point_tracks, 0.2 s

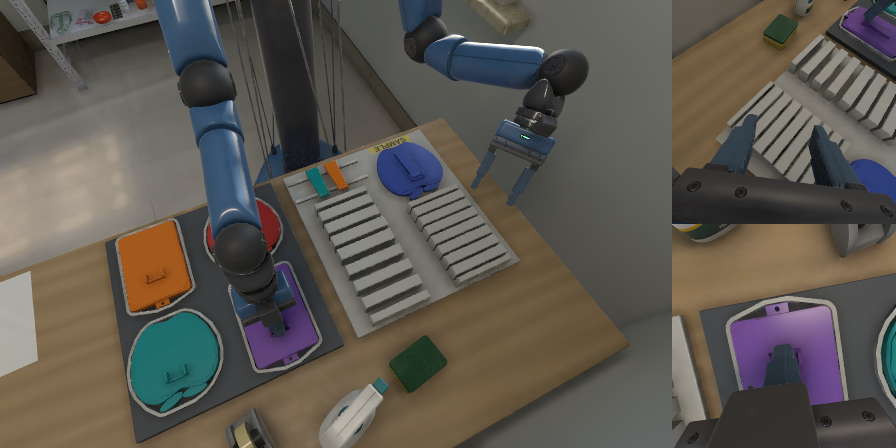R -110 196 679, 14 72 68, -91 36 -20, 0. L 304 -64 688, -36 86 35, -83 -47 30, 60. Base. Camera 741, 0 -49 -87
0: (259.1, 288.7, 0.597)
1: (281.9, 324.1, 0.681)
2: (271.9, 328.6, 0.677)
10: (527.5, 130.0, 0.646)
11: (473.4, 180.5, 0.700)
12: (513.2, 198.9, 0.677)
base: (0.000, 0.000, 0.000)

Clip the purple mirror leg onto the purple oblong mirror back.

0: (261.3, 292.4, 0.618)
1: (283.0, 325.4, 0.703)
2: (273.4, 329.8, 0.699)
10: (527.6, 131.9, 0.646)
11: (473.4, 182.1, 0.700)
12: (513.2, 200.6, 0.677)
